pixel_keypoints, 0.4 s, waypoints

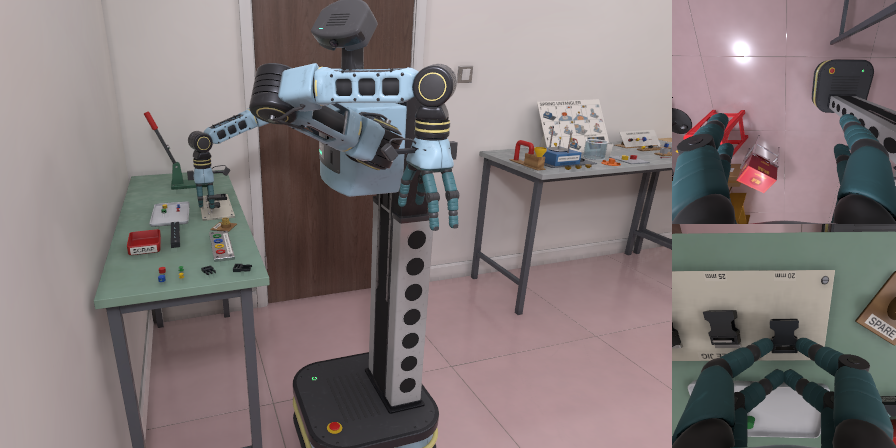R -457 -71 1721, 0 93 36, 30 34 -89, 22, tips 19 -19 130, 19 20 131, -19 6 126, -19 -7 126. L 166 -26 894, 0 93 36, -29 -34 89, 112, tips 19 66 131, 19 -66 131, -19 -66 131, -19 66 131. Base. Camera 590, 0 -93 -36

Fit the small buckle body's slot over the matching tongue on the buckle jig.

R367420500370468497371471504t500512496i500479492m500495498r500505497 L593381500573462500606495500 B500500500
